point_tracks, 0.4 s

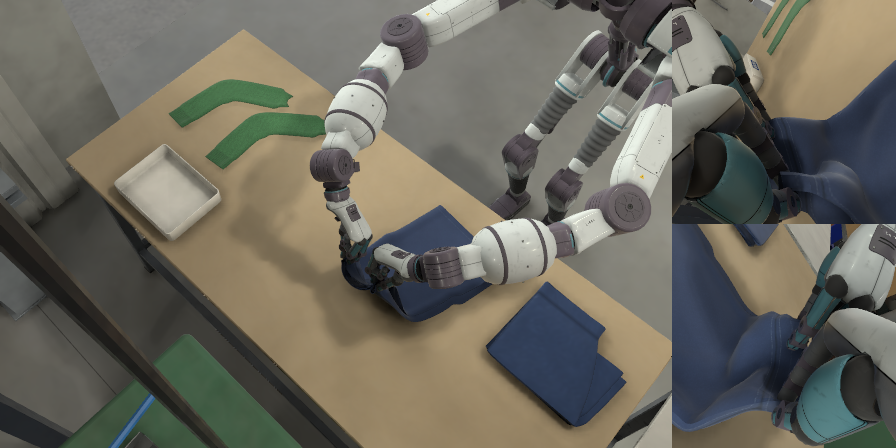R 24 78 1719, -25 70 66, 66 63 -42, 0, tips 22 58 152, 24 78 154, 9 56 78. L 107 150 1680, -34 63 70, 66 69 -30, 0, tips 23 -46 152, 25 -69 154, 9 -56 79. Base. Camera 1677, -2 -48 -88
0: (356.7, 220.6, 1.639)
1: (341.6, 250.3, 1.723)
2: (346.7, 255.3, 1.715)
3: (0.022, 0.058, 0.152)
4: (0.024, 0.078, 0.154)
5: (0.009, 0.056, 0.078)
10: (395.1, 253.5, 1.596)
11: (379.1, 283.9, 1.677)
12: (373.8, 278.4, 1.683)
13: (0.023, -0.046, 0.152)
14: (0.025, -0.069, 0.154)
15: (0.009, -0.056, 0.079)
base: (0.000, 0.000, 0.000)

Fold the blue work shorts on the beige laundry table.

0: (366.7, 211.2, 1.642)
1: (347.4, 243.2, 1.716)
2: (352.6, 248.2, 1.707)
3: (0.026, 0.088, 0.136)
4: (0.029, 0.047, 0.141)
5: (0.009, 0.055, 0.079)
10: (405.4, 244.0, 1.596)
11: (385.4, 277.2, 1.667)
12: (380.0, 271.7, 1.673)
13: (0.026, -0.079, 0.138)
14: (0.031, -0.037, 0.138)
